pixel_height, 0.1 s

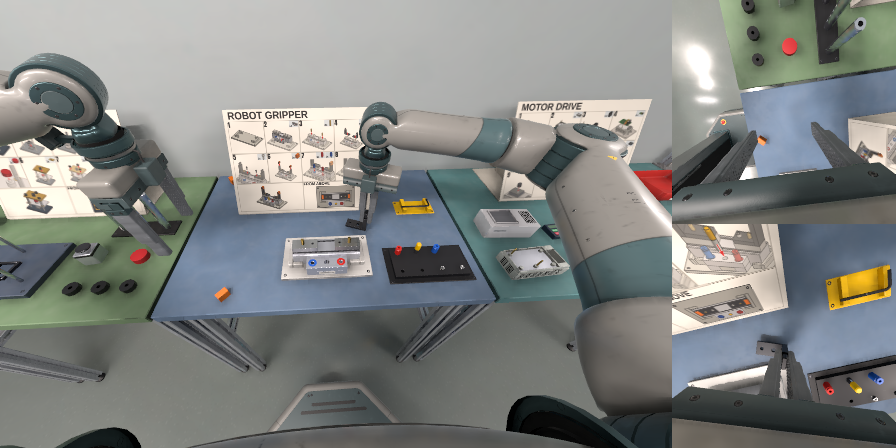R 86 455 441, 1 100 0, 95 -1 -32, 10. L -338 355 309, 0 100 0, -5 0 100, 99. Base. Camera 512, 0 74 67, 100 0 0

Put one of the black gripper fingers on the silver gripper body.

R365210085500482500490 L174228158500500500500 B500500500
